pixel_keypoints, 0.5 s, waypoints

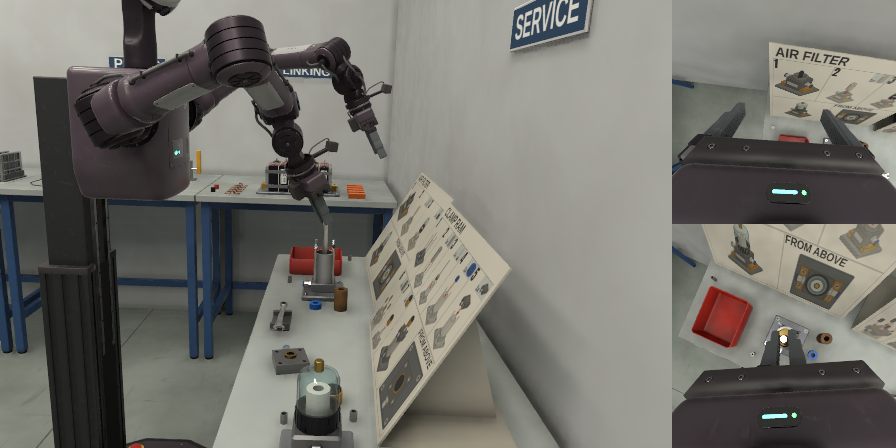R -25 -14 1246, 38 82 43, 49 22 -85, 11. L 119 -200 1464, 42 88 23, 4 23 -97, 110. Base. Camera 462, 4 -97 -23

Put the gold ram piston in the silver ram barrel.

R467442505485505501489509509 L524330500545394500539387500 B500500500
